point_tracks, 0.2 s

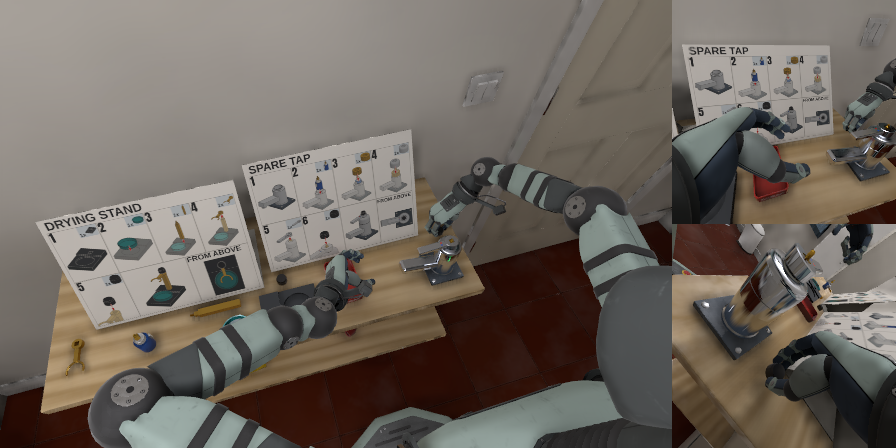R 281 16 1026, 2 55 83, -91 36 -22, 18, tips 12 23 104, 20 53 105, 5 54 105, -8 36 47. L 61 99 819, 71 10 69, 40 75 -53, 50, tips 13 -8 105, 20 -71 105, 5 -71 105, -8 -34 55. Base. Camera 909, -3 -56 -83
0: (448.8, 202.2, 0.926)
1: (444.3, 226.2, 1.030)
2: (432.6, 231.2, 1.022)
3: (0.012, 0.023, 0.104)
4: (0.020, 0.053, 0.105)
5: (0.005, 0.054, 0.105)
6: (-0.008, 0.036, 0.047)
10: (322.1, 267.6, 0.735)
11: (370.3, 282.1, 0.800)
12: (356.0, 255.9, 0.837)
13: (0.013, -0.008, 0.105)
14: (0.020, -0.071, 0.105)
15: (0.005, -0.071, 0.105)
16: (-0.008, -0.034, 0.055)
base: (0.000, 0.000, 0.000)

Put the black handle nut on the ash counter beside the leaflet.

0: (446.7, 207.4, 0.945)
1: (440.3, 231.3, 1.048)
2: (433.4, 234.2, 1.043)
3: (0.014, 0.037, 0.100)
4: (0.020, 0.047, 0.103)
5: (0.005, 0.047, 0.102)
10: (322.0, 267.7, 0.735)
11: (370.3, 282.2, 0.800)
12: (355.9, 256.0, 0.837)
14: (0.019, -0.071, 0.105)
16: (-0.008, -0.033, 0.056)
